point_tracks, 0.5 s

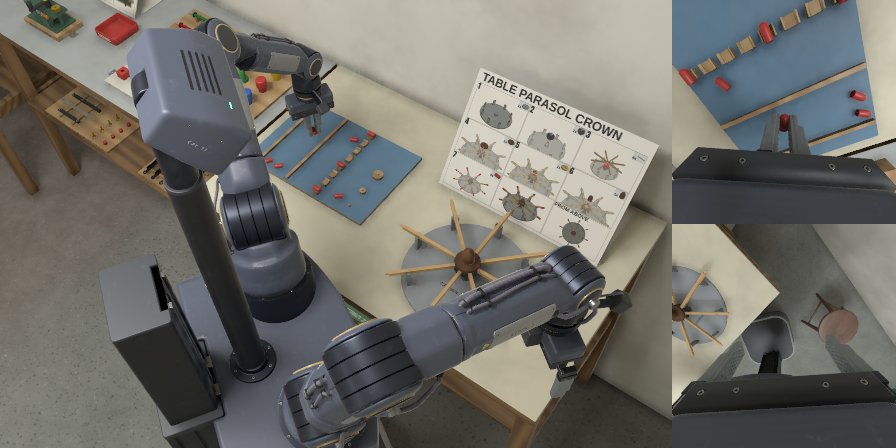R 324 206 1108, 8 60 80, 20 78 -60, 110. L -57 -242 1815, 8 60 80, -93 34 -16, 11. Base. Camera 1364, -8 -60 -80
0: (555.3, 316.7, 1.013)
1: (527.3, 318.9, 1.147)
2: (558.3, 392.8, 1.069)
10: (307.5, 93.4, 1.719)
11: (306.9, 130.2, 1.813)
12: (318.4, 126.3, 1.818)
base: (0.000, 0.000, 0.000)

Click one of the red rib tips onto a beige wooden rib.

0: (555.6, 317.2, 1.012)
1: (527.6, 319.2, 1.147)
2: (558.5, 393.2, 1.069)
10: (324.7, 125.4, 1.616)
11: (325.1, 160.4, 1.714)
12: (333.2, 161.1, 1.710)
